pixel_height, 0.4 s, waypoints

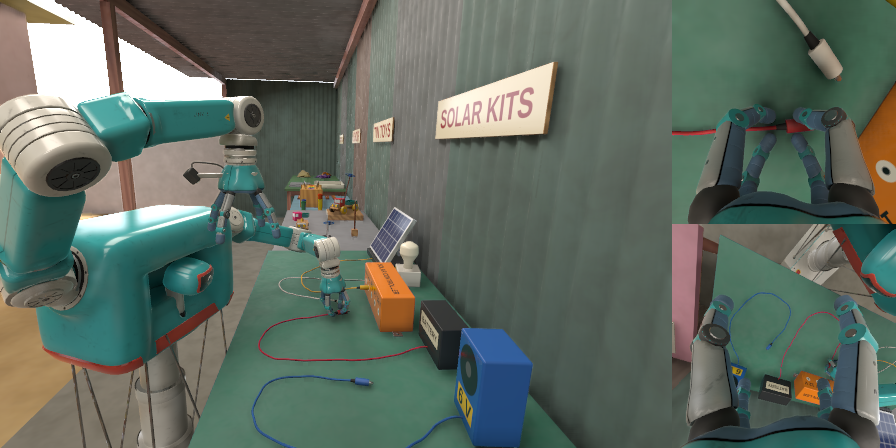R -180 164 665, 0 100 0, 30 0 95, 126, tips 0 -73 123, 72 0 123, 0 72 123, -72 0 123. L 13 527 1055, 16 99 5, 46 -12 88, 31, tips 0 23 123, 21 0 122, 0 -22 122, -21 0 122. Base. Camera 545, 0 22 98, 100 -2 0

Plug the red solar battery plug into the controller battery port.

R242228381 L335310015500500500503t500501500i503500501m500498501r497500501 B500500500
